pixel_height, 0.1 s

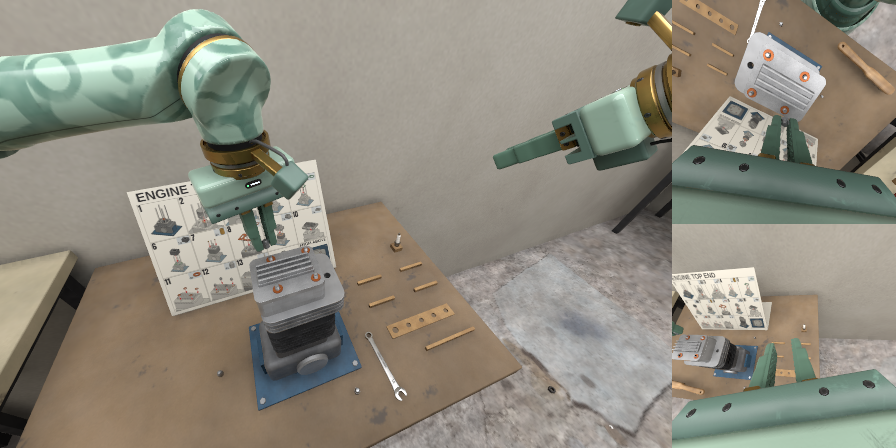R 236 153 312, -40 70 60, 82 -2 57, 22. L -106 258 260, 1 100 1, -81 1 -59, 10. Base. Head 0 41. Camera 567, 0 66 75, 100 0 0

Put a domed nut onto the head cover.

R511155414 L263238308499501500490 B500500500
